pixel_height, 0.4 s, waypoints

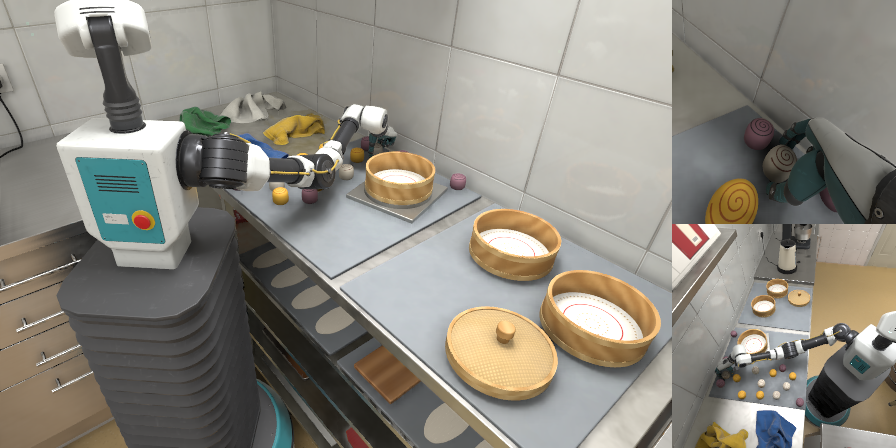R 151 722 1488, -10 97 23, 54 -14 83, 59, tips 15 10 125, 24 84 126, 6 84 125, -10 40 66, -21 39 60. Base. Camera 759, 1 58 82, 100 -1 0

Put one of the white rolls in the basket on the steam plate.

R375148036500500500489t500505500i500494500m500494500r500500500l501500500 B500500500
